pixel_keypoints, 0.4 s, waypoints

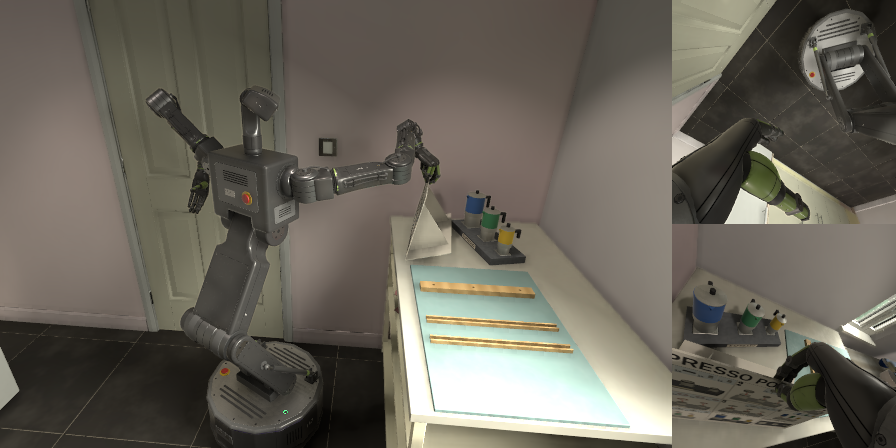R 373 -178 1600, -2 90 43, 85 24 -46, 0, tips 15 46 123, 25 56 125, 7 62 123, -10 43 56, -22 42 51. L -601 -98 1665, -21 66 -72, 11 -72 -68, 96, tips 15 12 123, 21 -106 124, 4 -106 125, -13 -107 122, -28 -104 102. Base. Camera 785, 2 -91 -42

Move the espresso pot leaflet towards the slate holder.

R601398503595439503600440502t506517492i496488495m499493498r500499500l500500500 L371440500 B500500500
